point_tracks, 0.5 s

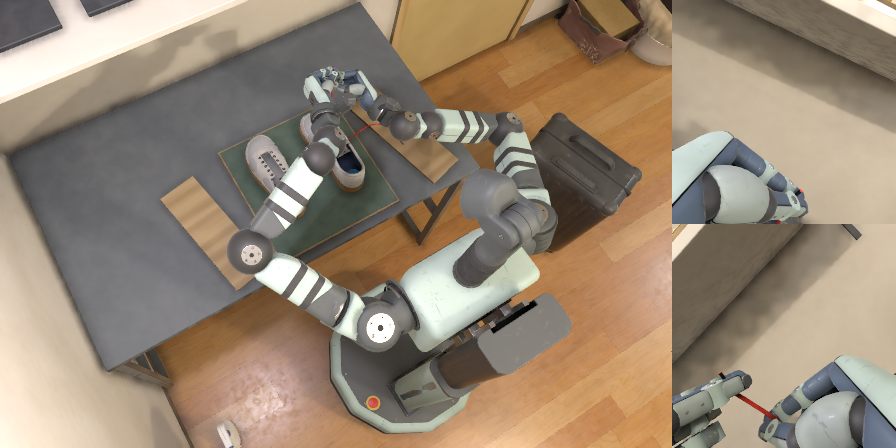R -14 -330 1330, -98 -4 -20, -3 -94 34, 0, tips 13 35 104, 14 44 106, 5 37 57, -8 34 51. L -6 -342 1287, 49 -66 56, 84 52 -12, 0, tips 11 -36 105, 14 -43 105, 5 -37 55, -8 -35 49. Base. Camera 2260, 6 -35 -94
0: (378.9, 84.3, 1.353)
1: (328.9, 83.7, 1.326)
2: (328.6, 76.3, 1.333)
3: (0.013, 0.035, 0.104)
4: (0.014, 0.044, 0.106)
5: (0.005, 0.037, 0.057)
6: (-0.008, 0.034, 0.051)
10: (304.2, 99.1, 1.219)
11: (336.1, 72.2, 1.286)
12: (328.5, 67.9, 1.288)
13: (0.011, -0.036, 0.105)
14: (0.014, -0.043, 0.105)
15: (0.005, -0.037, 0.055)
16: (-0.008, -0.035, 0.049)
base: (0.000, 0.000, 0.000)

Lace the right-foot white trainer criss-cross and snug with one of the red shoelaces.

0: (383.6, 75.0, 1.362)
1: (333.5, 77.2, 1.341)
2: (333.1, 69.8, 1.348)
3: (0.014, 0.042, 0.102)
4: (0.015, 0.037, 0.103)
6: (-0.008, 0.035, 0.050)
10: (287.8, 110.3, 1.215)
11: (324.5, 89.2, 1.286)
12: (314.4, 81.0, 1.288)
13: (0.013, -0.023, 0.104)
14: (0.013, -0.056, 0.105)
15: (0.005, -0.037, 0.061)
16: (-0.008, -0.034, 0.055)
